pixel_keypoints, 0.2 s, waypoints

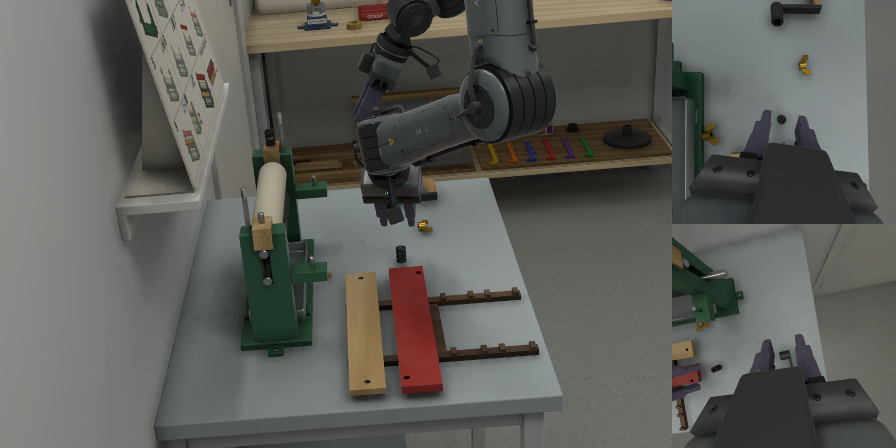R 51 -208 1957, -39 82 41, -1 -45 89, 32. L 106 -13 1789, 15 54 82, 98 0 -18, 36. Base. Camera 1648, -9 -89 -45

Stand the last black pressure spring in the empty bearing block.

R552249500 L554445506 B500500500
